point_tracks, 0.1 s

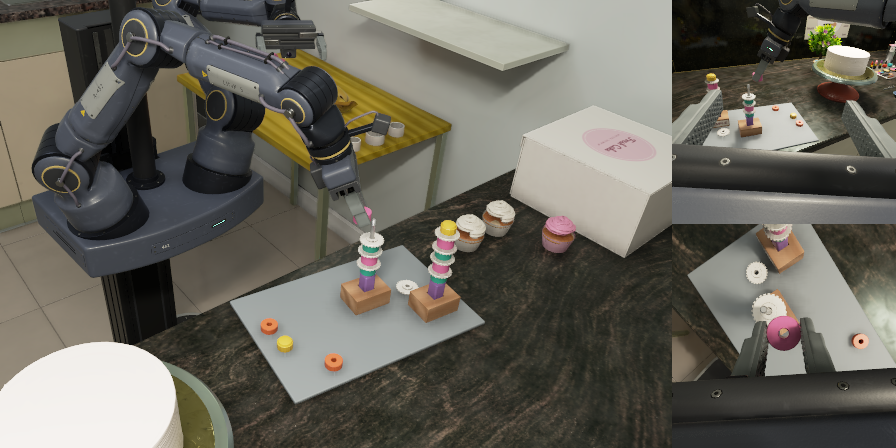R 42 -19 1026, 37 75 55, 4 58 -82, 28. L -86 -344 1246, 17 63 -76, -98 6 -17, 110. Camera 786, 6 -82 -57
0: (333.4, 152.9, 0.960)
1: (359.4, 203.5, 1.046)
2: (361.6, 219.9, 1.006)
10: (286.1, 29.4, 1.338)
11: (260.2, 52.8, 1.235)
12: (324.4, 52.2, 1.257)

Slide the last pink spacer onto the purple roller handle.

0: (344.3, 144.4, 0.974)
1: (370.2, 200.7, 1.045)
2: (370.5, 207.5, 1.028)
10: (286.1, 29.4, 1.338)
11: (260.2, 52.8, 1.235)
12: (324.4, 52.1, 1.257)
